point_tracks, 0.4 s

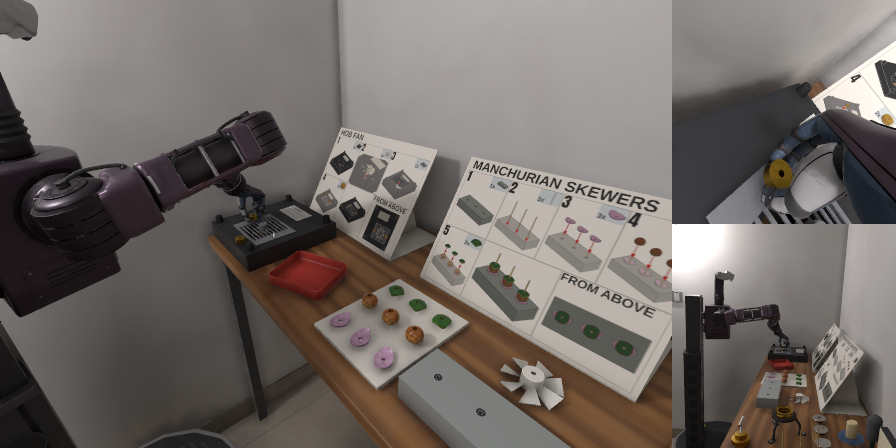R -247 -24 1031, 5 89 45, 57 -39 72, 23, tips 12 20 105, 20 56 106, 5 56 105, -8 34 56, -17 33 50. Base. Camera 491, -5 -90 -44
0: (245.2, 176.3, 0.978)
1: (246.5, 217.6, 1.016)
2: (257.3, 212.1, 1.047)
3: (0.012, 0.020, 0.105)
4: (0.020, 0.056, 0.106)
5: (0.005, 0.056, 0.105)
6: (-0.008, 0.034, 0.056)
7: (-0.017, 0.033, 0.050)
base: (0.000, 0.000, 0.000)

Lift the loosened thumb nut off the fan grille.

0: (245.5, 175.9, 0.977)
1: (250.9, 216.3, 1.019)
2: (253.4, 212.6, 1.042)
3: (0.013, 0.034, 0.101)
4: (0.019, 0.050, 0.104)
5: (0.005, 0.050, 0.103)
6: (-0.008, 0.034, 0.053)
7: (-0.017, 0.033, 0.048)
